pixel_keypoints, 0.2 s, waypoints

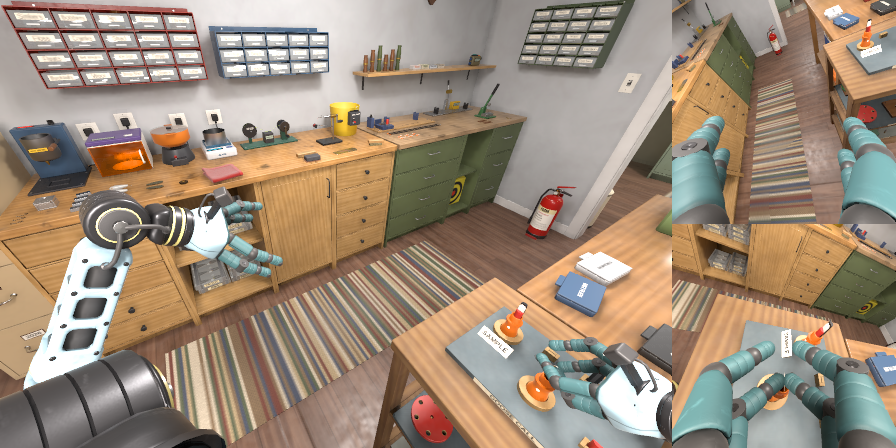R 363 227 441, -21 4 98, 81 -56 19, 16, tips 19 -16 131, 19 16 131, -19 7 130, -19 -6 130. L -145 26 515, 64 15 75, 41 77 -50, 112, tips 19 66 131, 19 -66 131, -19 -66 131, -19 66 131. Base. Camera 1446, 0 -82 -57

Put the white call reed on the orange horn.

R812777524709719518720701516t500501500i500501500m500494497r500507497 L359506501 B500500500
